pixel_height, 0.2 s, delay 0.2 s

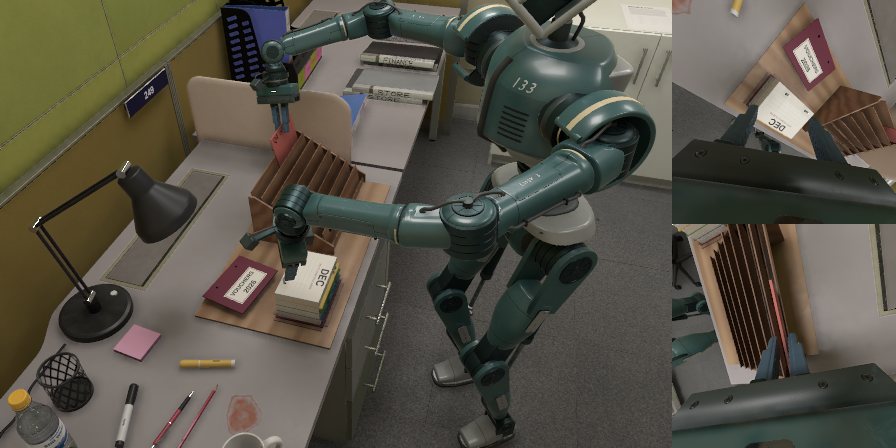R -166 836 1334, 7 93 -36, -94 19 28, 13. L -118 818 804, -16 94 30, -22 -33 92, 70. Base. Camera 1047, -1 67 74, 100 2 0

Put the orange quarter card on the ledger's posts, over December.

R281127211500500500489 L285257229 B500500500
